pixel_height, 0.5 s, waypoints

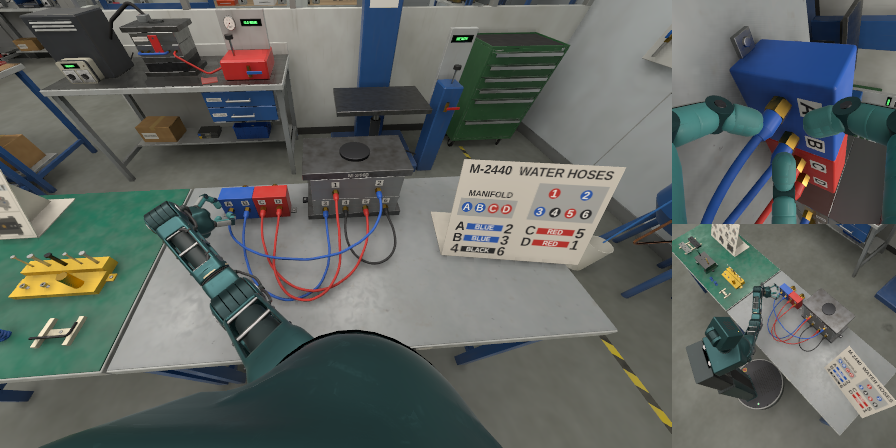R -374 558 501, 23 51 83, 62 -73 27, 34, tips 0 -25 137, 21 12 136, -22 13 137. Base. Camera 634, 0 78 63, 100 0 0

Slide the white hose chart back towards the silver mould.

R222210084500501500501t500501500i500500500m501500500 B500500500
